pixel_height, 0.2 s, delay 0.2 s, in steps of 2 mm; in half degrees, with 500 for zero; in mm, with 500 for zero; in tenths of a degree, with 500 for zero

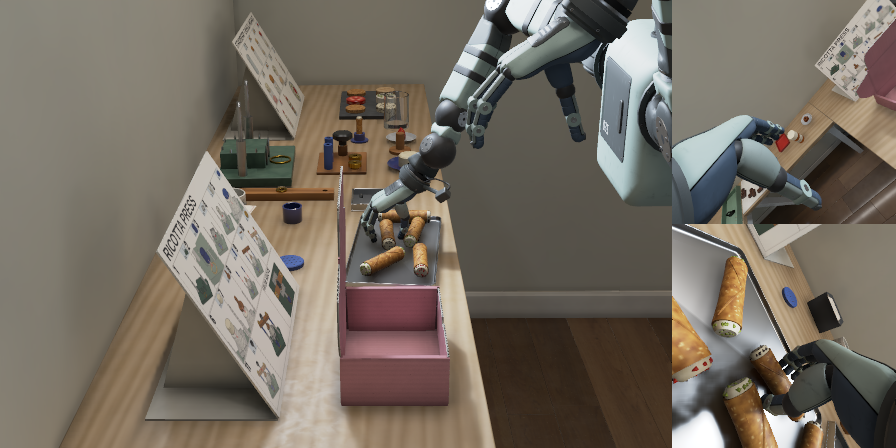R 86 770 1781, -1 99 13, -100 0 -9, 41, tips 13 13 105, 18 66 106, 3 66 105, -10 67 102. L 182 289 916, 0 100 0, 100 0 -3, 81, tips 13 10 103, 18 -89 104, 3 -89 105, -11 -90 102. Base. Camera 1638, -1 39 92, 100 2 0

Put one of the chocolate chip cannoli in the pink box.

R386234434500500500477t500510500i500488500m500489500r500489500 L526132674 B500500500
